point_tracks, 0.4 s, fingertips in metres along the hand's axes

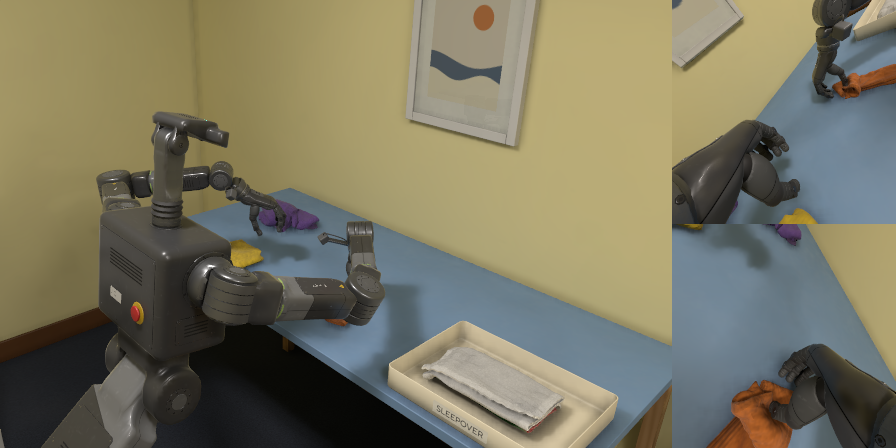R 50 195 1871, -6 98 20, 11 -19 97, 37, tips 15 21 124, 21 73 125, 4 73 126, -12 74 121, -28 75 109. L -205 17 1956, 14 89 42, -97 21 -12, 44, tips 15 -17 124, 21 -76 125, 4 -76 125, -13 -76 122, -28 -79 110. Base. Camera 1721, 3 -92 -40
0: (354.7, 249.8, 1.847)
1: (351.1, 292.4, 1.844)
2: (352.8, 286.6, 1.899)
3 thumb: (0.015, 0.021, 0.124)
4 index: (0.021, 0.073, 0.125)
5 middle: (0.004, 0.073, 0.126)
6 ring: (-0.012, 0.074, 0.121)
7 little: (-0.028, 0.075, 0.109)
10: (260.8, 192.7, 1.905)
11: (258.0, 230.8, 1.952)
12: (278.4, 226.4, 1.960)
13 thumb: (0.015, -0.017, 0.124)
14 index: (0.021, -0.076, 0.125)
15 middle: (0.004, -0.076, 0.125)
16 ring: (-0.013, -0.076, 0.122)
17 little: (-0.028, -0.079, 0.110)
base: (0.000, 0.000, 0.000)

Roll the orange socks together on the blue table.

0: (354.7, 250.3, 1.847)
1: (351.3, 292.4, 1.848)
2: (352.7, 287.6, 1.894)
3 thumb: (0.015, 0.026, 0.124)
4 index: (0.021, 0.068, 0.125)
5 middle: (0.004, 0.067, 0.126)
6 ring: (-0.012, 0.070, 0.121)
7 little: (-0.028, 0.070, 0.109)
10: (260.8, 192.7, 1.905)
11: (257.9, 230.8, 1.952)
12: (278.5, 226.4, 1.960)
14 index: (0.021, -0.076, 0.126)
16 ring: (-0.013, -0.076, 0.121)
17 little: (-0.028, -0.079, 0.109)
